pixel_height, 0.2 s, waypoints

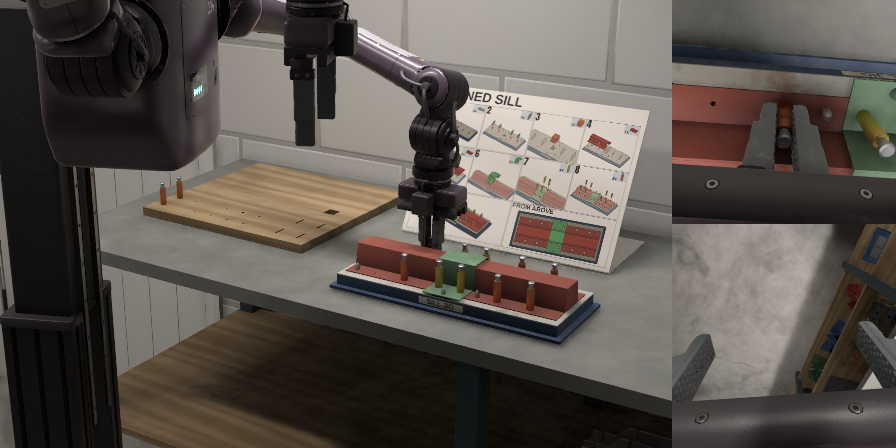R -24 312 1226, 0 100 0, 18 0 98, 110. L 160 692 1810, 0 100 0, 83 0 -55, 11. Base. Camera 746, 0 33 94, 100 1 0

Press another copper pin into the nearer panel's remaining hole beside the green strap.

R315120434500500500500 L430249055500500500516 B500500500
